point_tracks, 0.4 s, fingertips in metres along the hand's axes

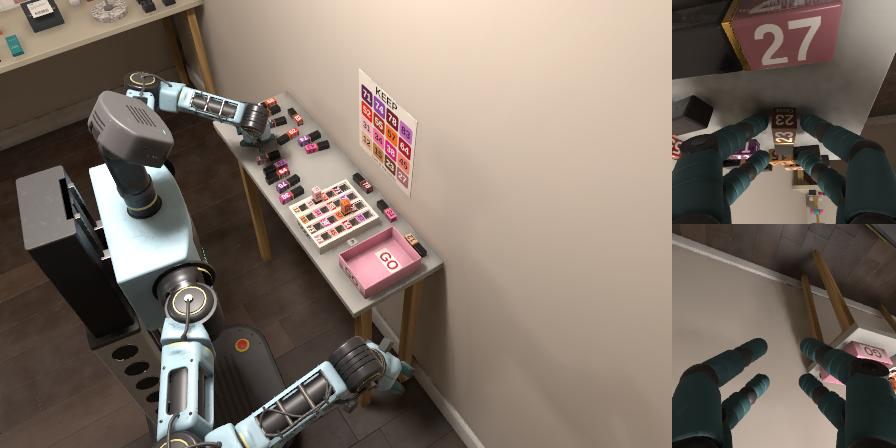R 101 278 1106, 32 25 91, -80 -45 40, 27, tips 19 -22 131, 19 21 131, -19 21 131, -19 -21 131. L -247 -269 1766, -12 6 99, -96 23 -14, 26, tips 19 21 131, 19 -21 132, -19 -21 131, -19 21 131. Base. Camera 1228, -4 -62 -78
0: (371.2, 364.9, 0.996)
1: (397.3, 373.1, 1.097)
2: (377.2, 359.8, 1.116)
3 thumb: (0.019, -0.022, 0.131)
4 index: (0.019, 0.021, 0.131)
5 middle: (-0.019, 0.021, 0.131)
6 ring: (-0.019, -0.021, 0.131)
10: (254.8, 127.1, 1.647)
11: (248.1, 137.6, 1.762)
12: (262.7, 134.5, 1.769)
13 thumb: (0.019, 0.021, 0.131)
14 index: (0.019, -0.021, 0.132)
15 middle: (-0.019, -0.021, 0.131)
16 ring: (-0.019, 0.021, 0.131)
base: (0.000, 0.000, 0.000)

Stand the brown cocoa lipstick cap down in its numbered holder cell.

0: (371.4, 364.9, 0.997)
1: (397.4, 373.0, 1.097)
2: (377.3, 359.7, 1.116)
10: (254.8, 127.0, 1.647)
11: (250.0, 137.2, 1.763)
12: (260.8, 134.8, 1.768)
13 thumb: (0.019, 0.015, 0.130)
14 index: (0.019, -0.015, 0.131)
15 middle: (-0.019, -0.017, 0.131)
16 ring: (-0.019, 0.017, 0.131)
